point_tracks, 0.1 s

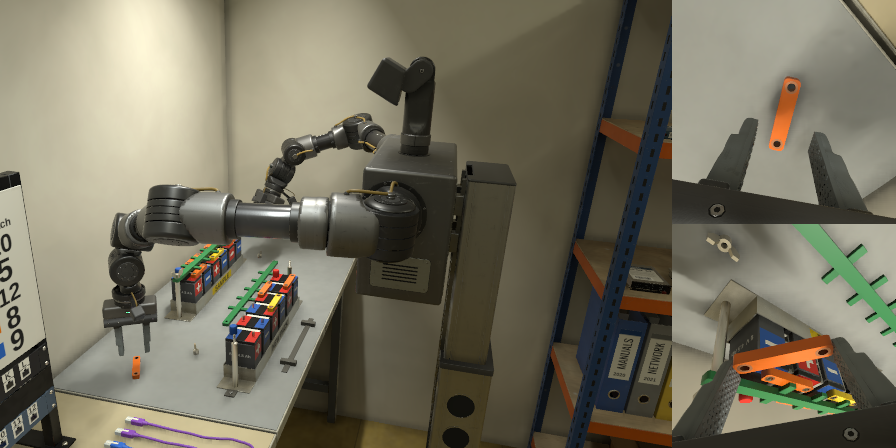R -270 8 1755, -41 91 -3, 68 29 -67, 78. L -466 286 1193, -5 94 34, -95 7 -31, 44. Base. Camera 749, 5 -94 -33
0: (270.3, 193.4, 1.759)
1: (247.3, 221.3, 1.788)
2: (264.1, 229.7, 1.722)
10: (128.8, 300.5, 1.152)
11: (118.3, 348.7, 1.182)
12: (148.1, 344.8, 1.203)
base: (0.000, 0.000, 0.000)

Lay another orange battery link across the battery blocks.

0: (265.4, 195.5, 1.697)
1: (242.9, 227.2, 1.703)
2: (265.6, 233.3, 1.661)
10: (128.7, 300.6, 1.152)
11: (118.2, 348.7, 1.183)
12: (147.9, 344.8, 1.203)
